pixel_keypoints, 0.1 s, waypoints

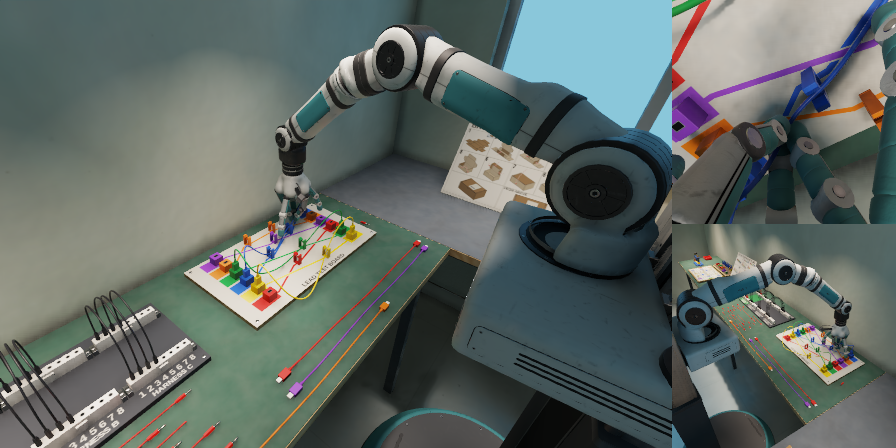R -129 -25 1054, -4 82 57, -81 -36 46, 0, tips 0 -6 148, 89 -29 145, 6 4 150, -6 3 150, -89 -29 145. Base. Camera 1367, 7 -84 -54

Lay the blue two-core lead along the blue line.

R458441497463494498455489501t500517489i500500501m488486491r513487490l499500500 B500500500
